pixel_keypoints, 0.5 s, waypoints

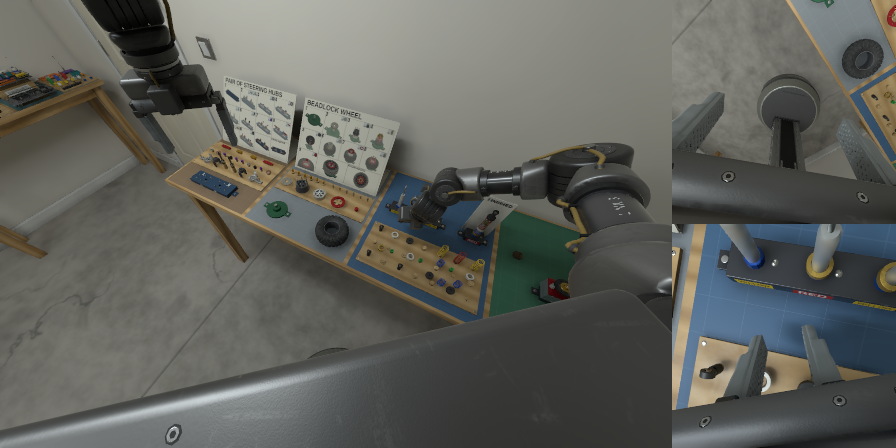R 267 -13 830, 4 16 99, 100 6 -5, 35. L -264 -160 437, 0 58 81, 98 -16 11, 110. Base. Camera 723, 0 -58 -82

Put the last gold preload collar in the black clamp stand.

R573502448549517439561508462 L326273500 B500500500
